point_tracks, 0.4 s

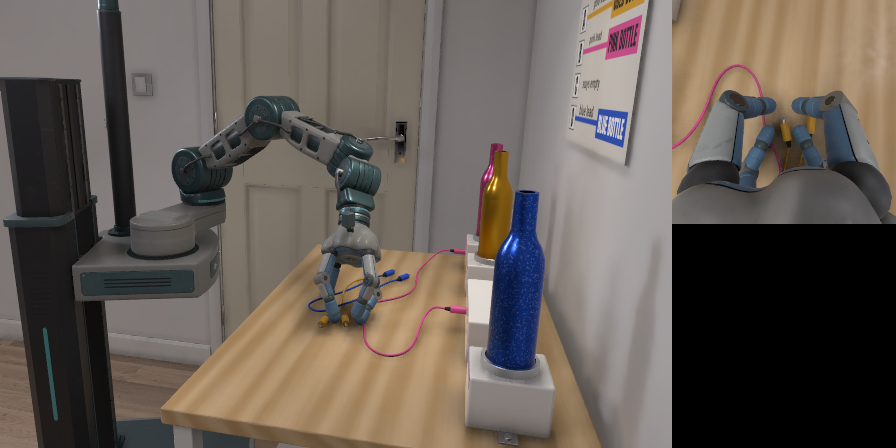R 18 152 943, -9 92 -38, -62 24 74, 40, tips 0 -28 157, 27 0 158, 0 32 159, -32 0 159. Base. Camera 409, 2 -97 -24
0: (351.0, 245.8, 0.988)
1: (356.7, 307.8, 0.920)
2: (334.8, 311.9, 0.965)
3: (0.000, -0.028, 0.157)
4: (0.027, 0.000, 0.158)
5: (0.000, 0.032, 0.159)
6: (-0.032, 0.000, 0.159)
base: (0.000, 0.000, 0.000)

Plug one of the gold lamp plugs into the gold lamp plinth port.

0: (344.4, 247.0, 0.991)
1: (359.9, 308.1, 0.926)
2: (333.1, 314.1, 0.964)
3: (0.000, -0.027, 0.157)
5: (0.000, 0.033, 0.159)
6: (-0.034, 0.000, 0.159)
